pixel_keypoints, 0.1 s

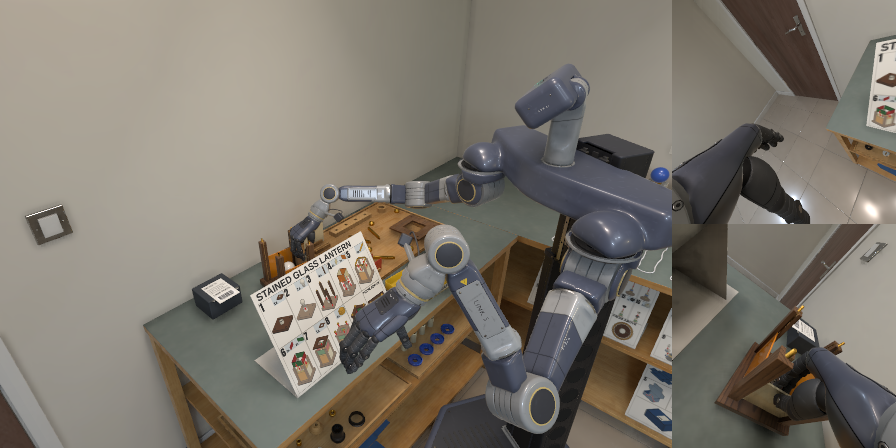R -113 110 1528, -3 87 49, -84 24 -48, 0, tips 15 38 125, 25 52 126, 7 54 126, -10 43 56, -22 42 51. L 75 231 801, 5 87 49, 96 -17 20, 96, tips 15 12 123, 21 -106 124, 4 -106 125, -13 -107 122, -28 -104 102. Base. Camera 963, -4 -87 -49

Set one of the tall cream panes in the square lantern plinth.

R467500499470543501463546498t500497500i500503500m500503500r500500500l501499500 L540610500 B500500500
